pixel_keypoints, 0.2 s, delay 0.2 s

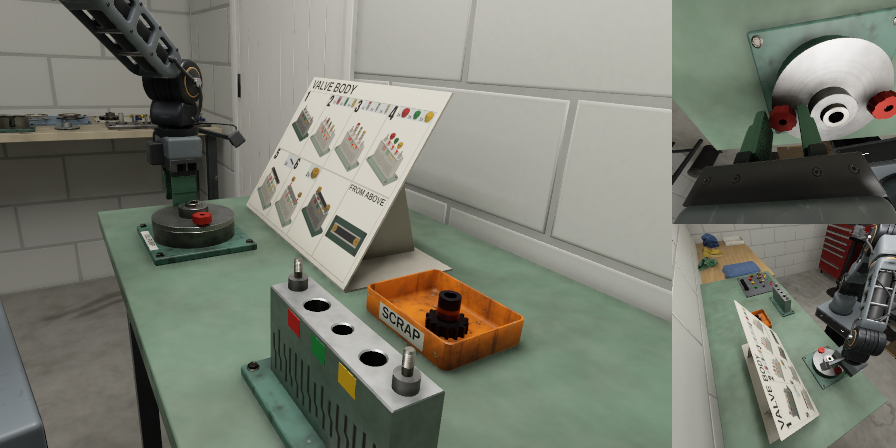R -269 -51 816, -4 95 32, 55 29 -78, 33. Camera 297, 4 -94 -33

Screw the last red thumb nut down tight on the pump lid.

R340350499340451491351459508
